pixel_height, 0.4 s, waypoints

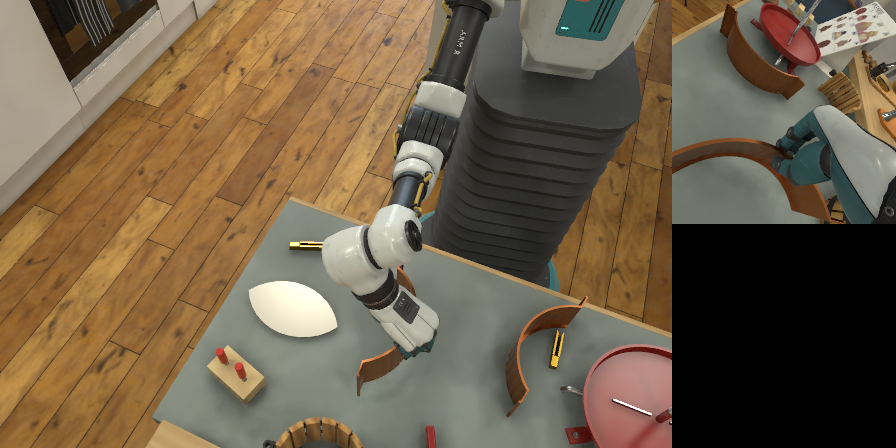R 124 849 375, 0 100 0, 88 0 -48, 0, tips 15 38 124, 22 51 126, 5 50 124, -10 40 60, -21 40 54. Base. Camera 940, 0 81 58, 100 0 0

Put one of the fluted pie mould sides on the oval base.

R361329110501558500500t503521491i498489496m500492496r500502497l500501498 B500500500
